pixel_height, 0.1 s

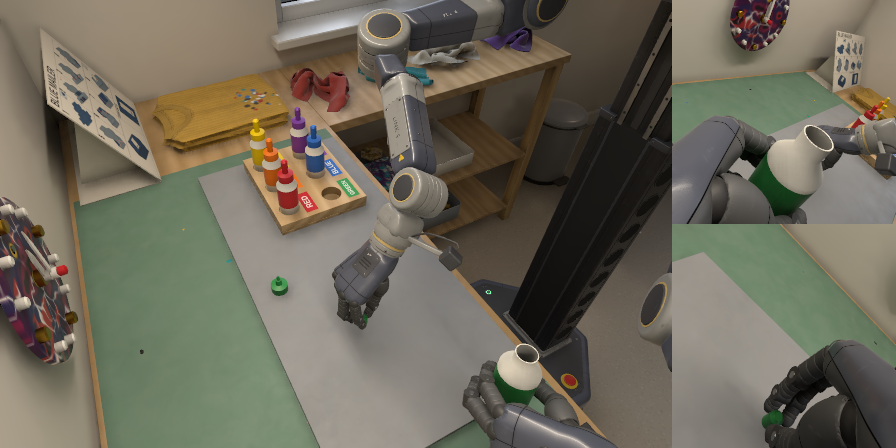R 37 663 431, 0 100 0, -80 0 -60, 4, tips 14 36 125, 25 57 127, 6 53 125, -9 40 59, -21 39 53. L 185 491 236, 3 50 87, 100 0 -3, 19, tips 15 -28 124, 23 -60 125, 6 -64 125, -10 -43 56, -22 -41 51. Base. Camera 731, -1 71 70, 100 1 0

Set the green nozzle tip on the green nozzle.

R334297078500500500496t502509497i498491497m500498499r500501499l500501499 L504376240500500500485t501491498i499505499m500504498r500500500l500500500 B500500500
